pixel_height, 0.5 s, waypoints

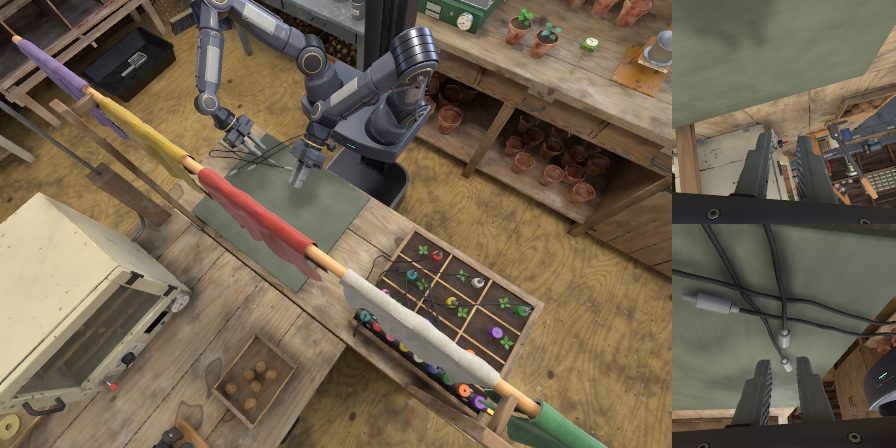R -327 942 681, 58 77 -27, 42 0 91, 20. L -173 865 498, -46 56 -68, 65 -31 -70, 19. Base. Camera 1018, -5 92 38, 100 5 0

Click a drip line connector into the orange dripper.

R269158033500509500500 L295181153 B500500500
